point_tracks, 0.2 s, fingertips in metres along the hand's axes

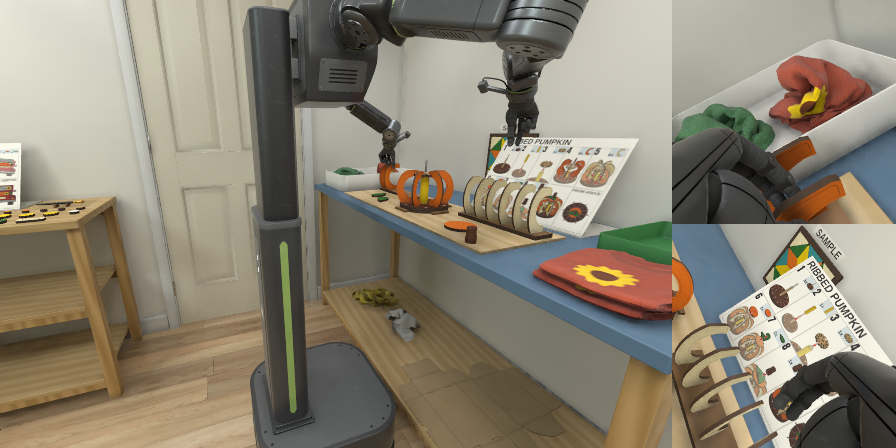R 462 -215 817, 1 96 28, 62 -22 75, 44, tips 13 11 104, 20 68 105, 5 68 106, -9 34 55, -18 33 50. L 270 -281 1510, 29 88 37, 36 25 -90, 11, tips 13 -27 104, 20 -51 106, 6 -51 106, -8 -34 55, -18 -32 50. Base. Camera 1088, -1 -96 -28
0: (518.6, 91.2, 0.784)
1: (509.1, 141.0, 0.793)
2: (514.0, 140.4, 0.841)
3 thumb: (0.013, 0.011, 0.104)
4 index: (0.020, 0.068, 0.105)
5 middle: (0.005, 0.068, 0.106)
6 ring: (-0.009, 0.034, 0.055)
7 little: (-0.018, 0.033, 0.050)
10: (385.0, 140.6, 1.466)
11: (392.5, 165.2, 1.496)
12: (389.2, 164.6, 1.524)
13 thumb: (0.013, -0.027, 0.104)
14 index: (0.020, -0.051, 0.106)
15 middle: (0.006, -0.051, 0.106)
16 ring: (-0.008, -0.034, 0.055)
17 little: (-0.018, -0.032, 0.050)
base: (0.000, 0.000, 0.000)

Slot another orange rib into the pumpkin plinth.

0: (518.5, 91.2, 0.783)
1: (509.0, 140.9, 0.793)
2: (513.9, 140.3, 0.841)
7 little: (-0.018, 0.032, 0.051)
10: (384.9, 141.7, 1.467)
11: (392.0, 166.1, 1.501)
12: (389.5, 165.7, 1.522)
13 thumb: (0.013, -0.031, 0.104)
14 index: (0.020, -0.045, 0.106)
15 middle: (0.006, -0.045, 0.106)
16 ring: (-0.008, -0.034, 0.056)
17 little: (-0.017, -0.032, 0.049)
